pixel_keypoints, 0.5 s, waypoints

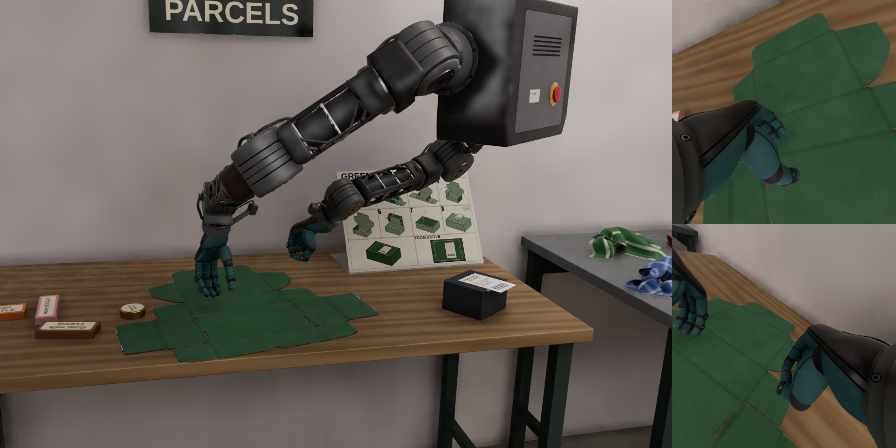R -100 96 1649, -24 96 15, -59 -27 77, 0, tips 17 41 104, 20 50 106, 7 45 64, -10 42 57. L -265 150 1548, 26 96 -7, 62 -22 -75, 56, tips 15 -13 124, 21 -87 126, 4 -82 126, -13 -81 122. Base. Camera 597, 3 -97 -25

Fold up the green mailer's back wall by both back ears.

R485497512476566512472562512t500497501i501502501m500500501r500500501 L330519430361590454336600435t500500500i500507499m500501499r500500500 B500500500
